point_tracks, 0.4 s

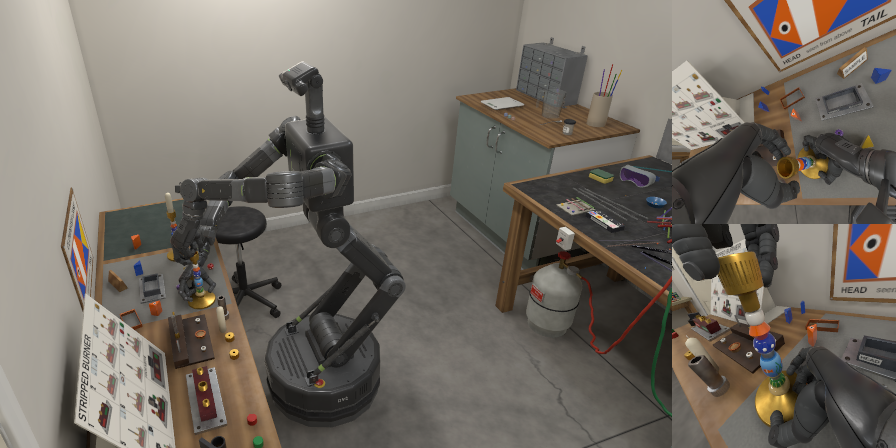R -442 238 1719, 47 87 -14, -76 32 -56, 36, tips 15 12 112, 15 83 114, 6 43 74, -10 40 66, -22 39 60. L -443 95 1630, 24 71 66, 70 -60 38, 38, tips 15 -20 125, 24 -73 125, 6 -73 125, -10 -40 66, -21 -39 60. Base. Camera 1943, -1 -86 -51
0: (184.6, 263.3, 1.735)
1: (208.1, 292.2, 1.735)
2: (192.5, 299.1, 1.703)
3: (0.015, 0.012, 0.112)
4: (0.015, 0.083, 0.114)
5: (0.006, 0.043, 0.074)
6: (-0.010, 0.040, 0.066)
7: (-0.022, 0.039, 0.060)
10: (175.3, 226.4, 1.550)
11: (200.0, 247.8, 1.641)
12: (185.0, 259.3, 1.619)
13: (0.015, -0.020, 0.125)
14: (0.024, -0.073, 0.125)
15: (0.006, -0.073, 0.125)
16: (-0.010, -0.040, 0.066)
17: (-0.021, -0.039, 0.060)
base: (0.000, 0.000, 0.000)

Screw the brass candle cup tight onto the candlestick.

0: (185.0, 265.5, 1.741)
1: (208.6, 294.1, 1.741)
2: (193.2, 301.2, 1.711)
3: (0.011, 0.013, 0.112)
4: (0.014, 0.084, 0.114)
7: (-0.021, 0.039, 0.060)
10: (184.4, 228.7, 1.539)
11: (193.4, 246.5, 1.648)
12: (191.4, 261.2, 1.610)
14: (0.024, -0.072, 0.125)
17: (-0.022, -0.039, 0.059)
